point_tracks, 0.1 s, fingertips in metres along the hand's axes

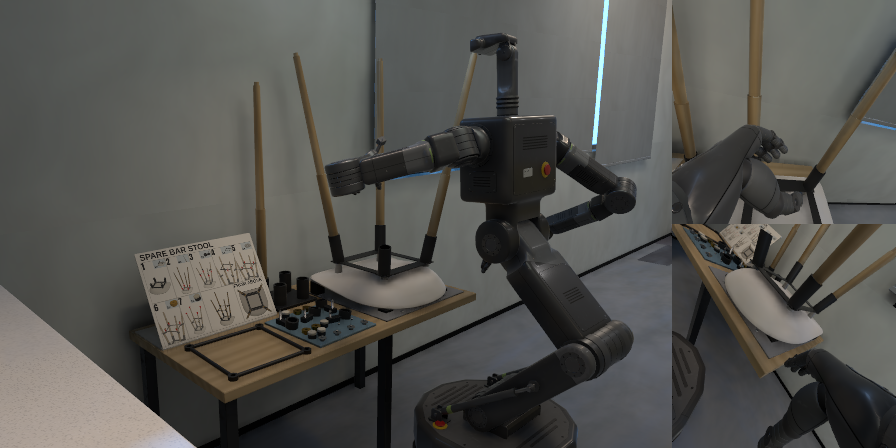R 615 187 2173, -16 95 26, -94 -23 25, 96, tips 15 -12 123, 21 106 124, 4 106 125, -13 107 122, -28 104 102. L 120 -137 2061, 43 44 79, 83 15 -53, 58, tips 15 -10 124, 21 -83 125, 4 -84 125, -13 -84 122, -28 -86 109. Base. Camera 1266, 0 -98 -21
0: (505.9, 242.5, 2.143)
1: (514.1, 276.5, 2.159)
2: (482.9, 268.9, 2.188)
3 thumb: (0.015, -0.012, 0.123)
4 index: (0.021, 0.106, 0.124)
5 middle: (0.004, 0.106, 0.125)
6 ring: (-0.013, 0.107, 0.122)
7 little: (-0.028, 0.104, 0.102)
10: (355.2, 167.4, 1.966)
11: (378.1, 186.0, 2.040)
12: (359.2, 183.4, 2.082)
13 thumb: (0.015, -0.010, 0.124)
14 index: (0.021, -0.083, 0.125)
15 middle: (0.004, -0.084, 0.125)
16 ring: (-0.013, -0.084, 0.122)
17 little: (-0.028, -0.086, 0.109)
base: (0.000, 0.000, 0.000)

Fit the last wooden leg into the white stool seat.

10: (341.7, 171.7, 1.951)
11: (362.8, 189.7, 2.036)
12: (342.6, 187.6, 2.068)
14 index: (0.022, -0.083, 0.125)
16 ring: (-0.013, -0.083, 0.122)
